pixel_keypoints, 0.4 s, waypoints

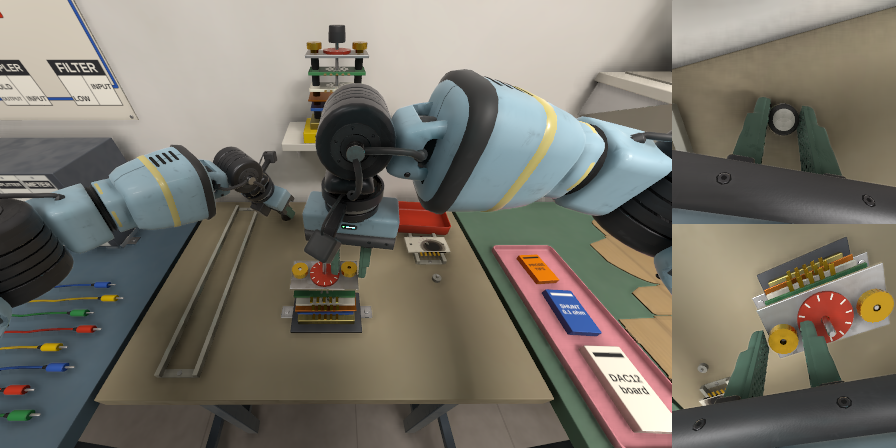R 20 65 370, 1 73 68, -99 -10 12, 30. L -137 -34 657, 25 34 90, 87 33 -37, 26. Base. Head 0 43. Camera 444, 0 -73 -68

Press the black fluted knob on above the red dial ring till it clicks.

R515469502523549540499574461 L426450501452482509447479494
